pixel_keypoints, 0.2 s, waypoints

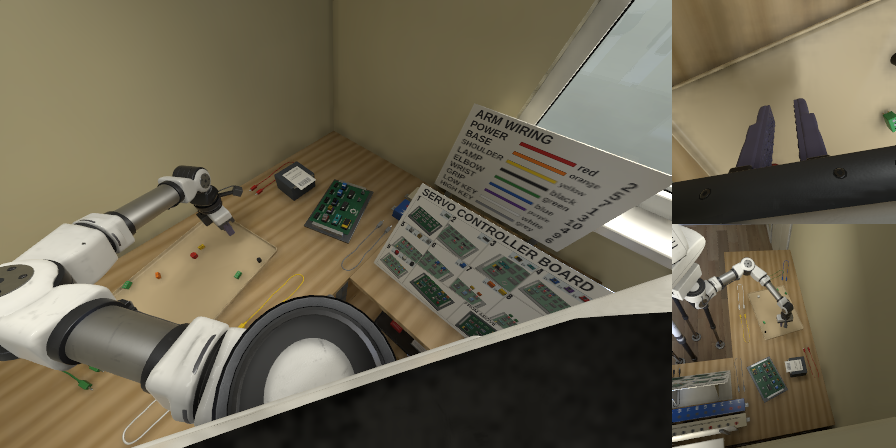R -358 18 743, 0 58 82, 75 54 -39, 20. Base. Head -15 55. Camera 690, 0 -57 -82

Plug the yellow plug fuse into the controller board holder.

R351481480368510483374520482 B500500500
